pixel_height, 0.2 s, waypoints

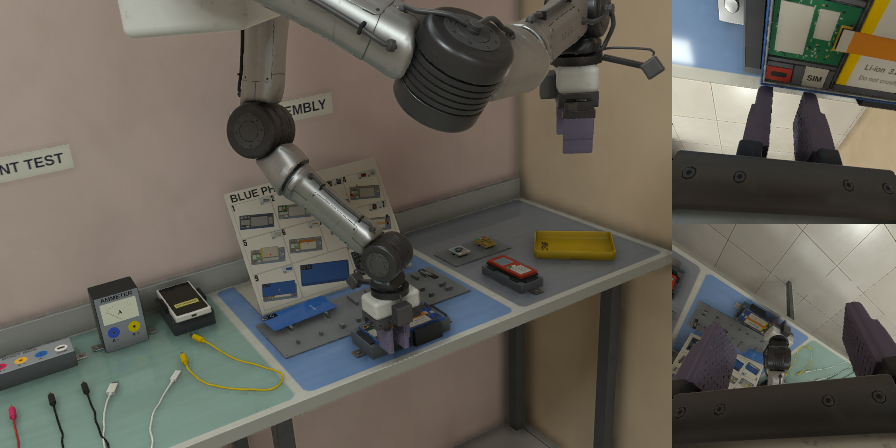R 320 279 983, 0 100 0, -21 0 -98, 94. L 43 680 1117, 0 100 0, 88 0 47, 22. Camera 721, -3 36 93, 100 10 0

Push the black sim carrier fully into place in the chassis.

R573134442 L393339043500500500500
